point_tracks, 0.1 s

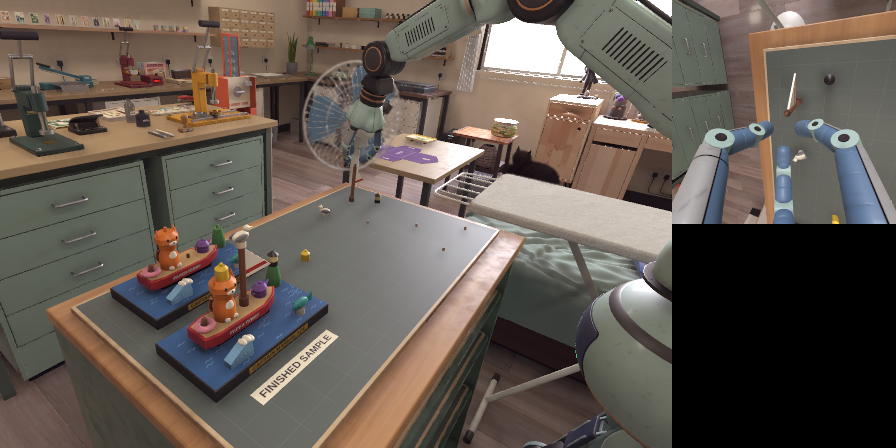R 48 -181 1020, -23 73 64, 32 68 -66, 29, tips 0 -22 147, 19 12 147, -19 11 147. Base. Camera 433, 6 -90 -44
0: (366.4, 111.9, 0.943)
1: (350.1, 148.7, 1.036)
2: (356.7, 159.2, 1.004)
3: (0.000, -0.022, 0.147)
4: (0.019, 0.012, 0.147)
5: (-0.019, 0.011, 0.147)
base: (0.000, 0.000, 0.000)

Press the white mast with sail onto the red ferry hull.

0: (363.3, 114.1, 0.966)
1: (351.7, 152.7, 1.056)
2: (358.7, 161.7, 1.021)
4: (0.019, 0.011, 0.146)
5: (-0.020, 0.011, 0.147)
